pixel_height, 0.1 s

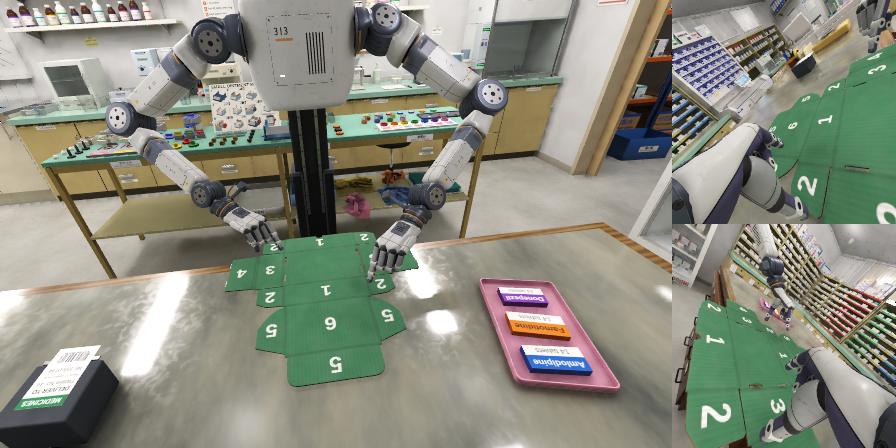R -222 513 704, 33 93 -18, 80 -37 -46, 61, tips 15 -5 125, 15 99 126, 6 43 75, -10 40 66, -22 39 60. L 88 519 586, -22 95 -22, 65 32 69, 60, tips 15 6 125, 15 -95 127, 6 -44 75, -10 -40 66, -21 -39 60. Base. Camera 569, -3 53 85, 100 5 0

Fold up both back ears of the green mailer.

R265254050504499505491t500502499i500495500m501500500r501500500l501500500 L383273045504502497496t500496500i500498498m500500500r500500501l500500500 B500500500
